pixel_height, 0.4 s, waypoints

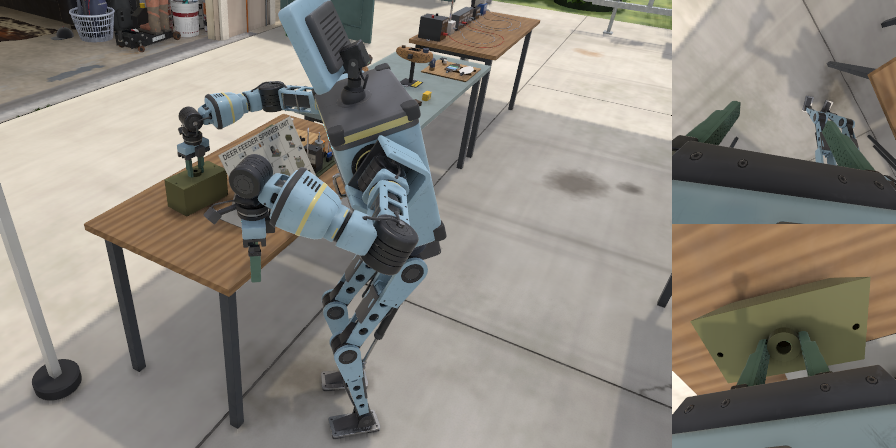R -467 1007 1819, -1 100 0, 61 0 79, 39. L -140 752 973, 0 100 0, -17 0 99, 110. Base. Camera 1134, 3 55 83, 100 -5 0

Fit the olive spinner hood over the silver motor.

R195168136500500500461 L254258382 B500500500
